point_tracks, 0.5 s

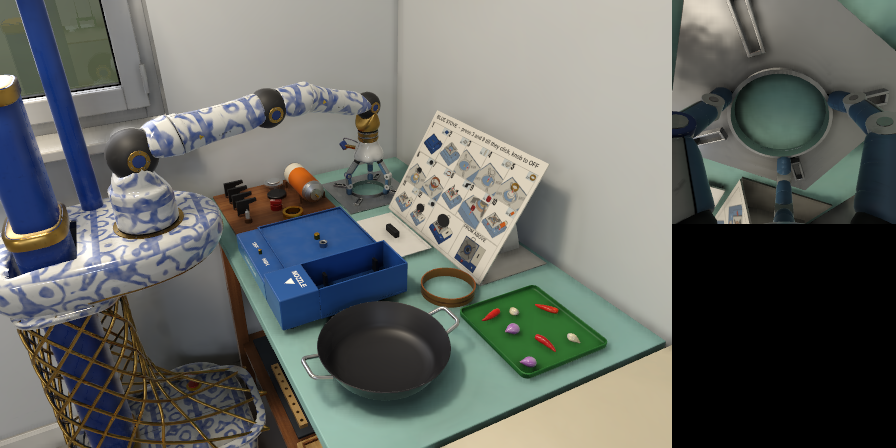R 101 -116 1648, 5 87 50, 91 -25 33, 105, tips 0 -66 147, 51 29 146, -49 28 146. Base. Camera 738, -5 -87 -50
0: (367.4, 147.8, 1.588)
1: (349.9, 189.4, 1.627)
2: (386.5, 180.2, 1.668)
3: (0.000, -0.066, 0.147)
4: (0.051, 0.029, 0.146)
5: (-0.049, 0.028, 0.146)
base: (0.000, 0.000, 0.000)

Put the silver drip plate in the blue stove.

0: (365.7, 138.2, 1.572)
1: (350.0, 179.7, 1.613)
2: (382.4, 172.1, 1.649)
3: (0.000, -0.049, 0.148)
4: (0.032, 0.019, 0.145)
5: (-0.030, 0.018, 0.145)
